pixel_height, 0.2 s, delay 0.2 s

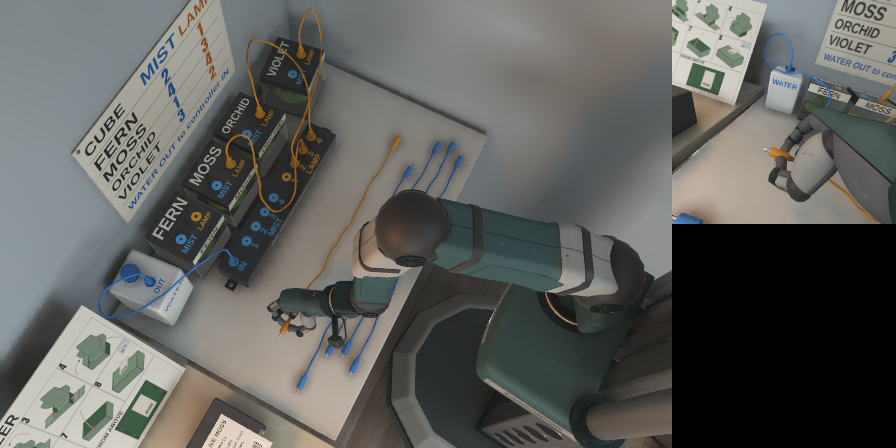R -86 1295 279, -32 88 -35, -84 -9 54, 1, tips 18 34 106, 19 56 108, 6 44 64. Base. Camera 1361, 1 93 37, 100 -2 0

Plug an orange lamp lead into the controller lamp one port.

R299285123541483502499t501514492i503487493m500501499 B500500500
